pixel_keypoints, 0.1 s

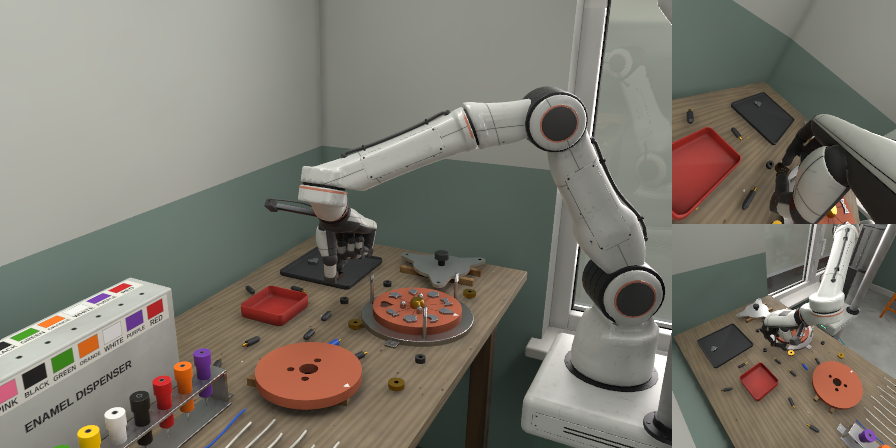R 3 112 1378, 2 91 41, 30 -39 87, 7, tips 24 46 155, 25 86 157, 9 64 89, -14 61 79, -32 60 72. Base. Camera 648, -1 -94 -33

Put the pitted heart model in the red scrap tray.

R484504506483582509484575505t503521488i504480488m500500501r500500500l500500500 B500500500
